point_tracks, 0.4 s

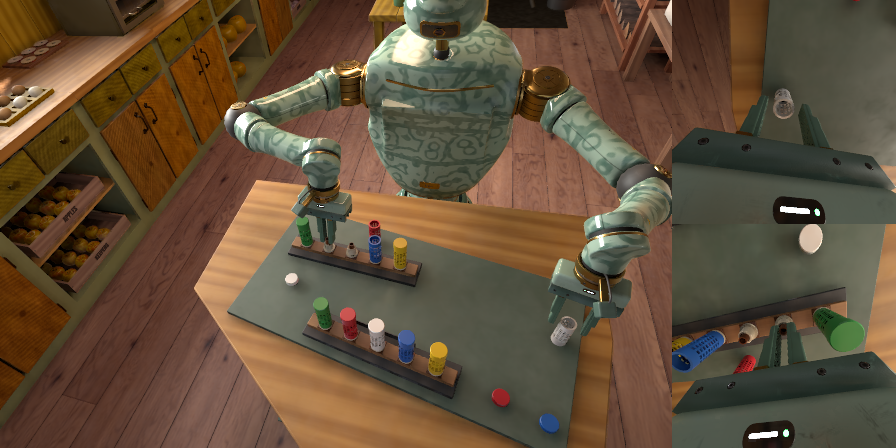R -20 30 969, 5 78 62, -93 -20 32, 10. L 431 181 760, 2 77 63, -85 -32 41, 44. Base. Camera 808, -11 -67 -74
0: (323.5, 193.9, 0.894)
1: (332.6, 237.2, 0.964)
2: (320.8, 234.6, 0.973)
10: (593.0, 275.8, 0.683)
11: (549.9, 313.6, 0.773)
12: (587.6, 328.0, 0.746)
base: (0.000, 0.000, 0.000)

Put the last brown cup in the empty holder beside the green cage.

0: (324.4, 199.0, 0.905)
1: (332.9, 241.3, 0.975)
2: (322.3, 238.9, 0.984)
10: (590.4, 280.2, 0.693)
11: (548.1, 317.1, 0.782)
12: (585.2, 331.4, 0.756)
